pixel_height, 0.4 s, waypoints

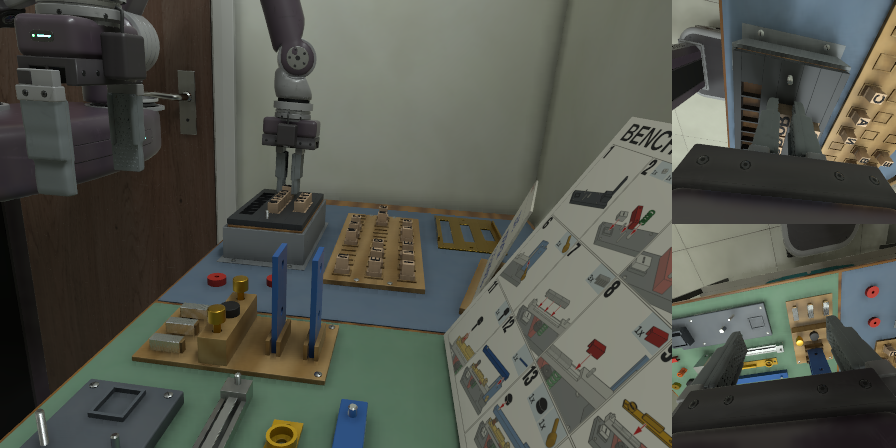R -211 93 426, 0 100 0, 14 0 99, 94. L -78 205 862, -4 100 -4, 99 3 -13, 16. Base. Camera 292, 2 30 95, 100 -5 0

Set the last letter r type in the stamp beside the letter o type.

R097167199 L287189081505500496484 B500500500
